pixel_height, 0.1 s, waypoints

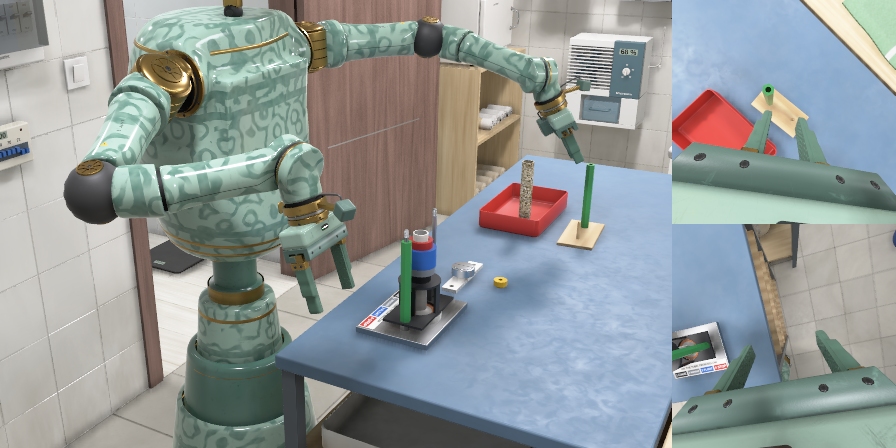R -17 570 1152, 26 96 -15, -51 1 -86, 85. L 535 555 1808, 47 88 0, 1 0 -100, 34. Base. Camera 753, -1 37 93, 100 2 0

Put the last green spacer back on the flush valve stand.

R331292183500500500500 L582152195501494499500 B499500500
